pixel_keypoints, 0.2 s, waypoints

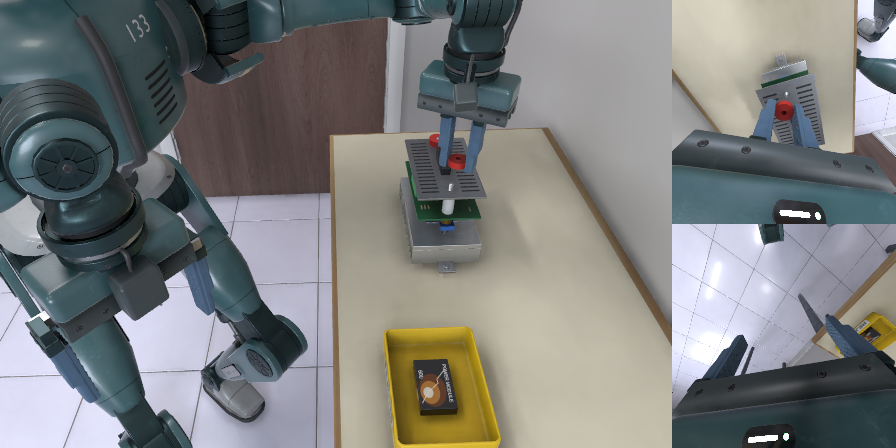R -167 103 463, 3 75 66, 67 -51 54, 110. L 163 -87 695, 3 75 66, -87 -30 38, 24. Base. Camera 1325, -3 -75 -66

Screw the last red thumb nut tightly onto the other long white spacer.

R269526500 L627293506602412501629421509 B500500500
